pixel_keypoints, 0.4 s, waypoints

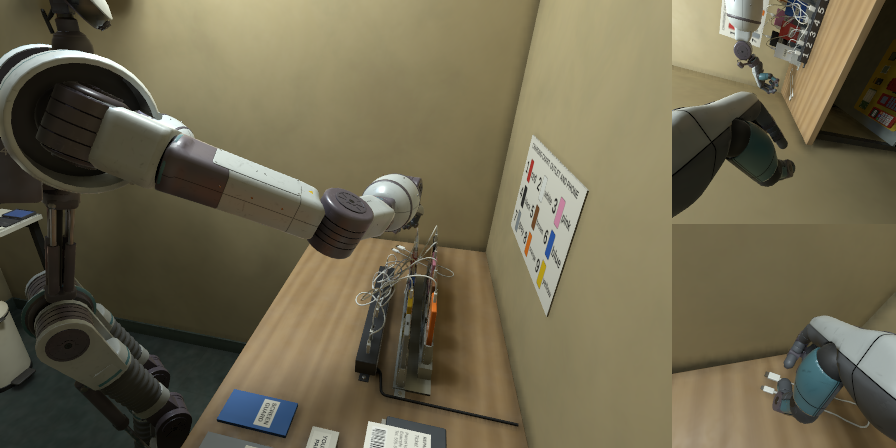R 235 25 1389, -25 77 59, 75 -23 62, 8, tips 24 38 133, 26 79 135, 8 54 93. L -275 -87 1449, 38 46 80, -89 -4 44, 10, tips 21 -37 153, 23 -80 154, 9 -55 92. Base. Camera 718, 2 -90 -44

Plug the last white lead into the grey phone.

R580491532565530531572525535t500501500i500499499m500500500 L408438500422464502431464498t500500500i500500500m500500500 B500500500
